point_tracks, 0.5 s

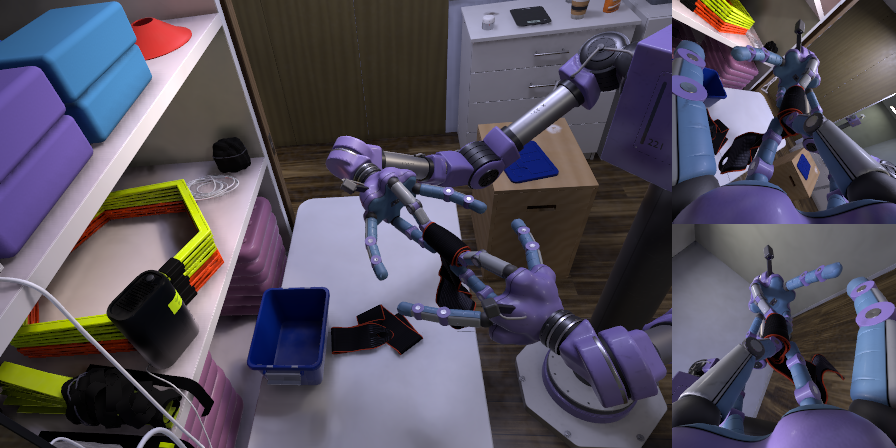R 175 27 820, 55 62 -56, 14 59 79, 1, tips 0 -10 181, 115 0 177, 4 10 184, -115 0 177. L 216 68 770, -51 -42 75, -28 -74 -61, 1, tips 0 10 181, 131 0 169, 4 -10 184, -130 0 169. Camera 1140, -15 -71 -69
0: (390.1, 198.8, 0.887)
1: (430.6, 234.4, 0.811)
2: (430.2, 240.7, 0.828)
3: (0.000, -0.010, 0.181)
4: (0.115, 0.000, 0.177)
5: (0.004, 0.010, 0.184)
6: (-0.115, 0.000, 0.177)
10: (517.5, 301.3, 0.680)
11: (460.0, 258.5, 0.764)
12: (461.4, 266.9, 0.776)
13: (0.000, 0.010, 0.181)
14: (0.131, 0.000, 0.169)
15: (0.004, -0.010, 0.184)
16: (-0.130, 0.000, 0.169)

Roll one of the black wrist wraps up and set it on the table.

0: (390.0, 198.7, 0.887)
1: (430.6, 234.4, 0.812)
2: (430.2, 240.6, 0.827)
3: (0.000, 0.003, 0.174)
5: (0.000, -0.009, 0.174)
6: (-0.116, 0.000, 0.176)
10: (517.4, 301.1, 0.680)
11: (460.0, 258.5, 0.764)
12: (461.2, 266.5, 0.776)
13: (0.000, 0.001, 0.177)
15: (0.000, 0.003, 0.177)
16: (-0.130, 0.000, 0.170)
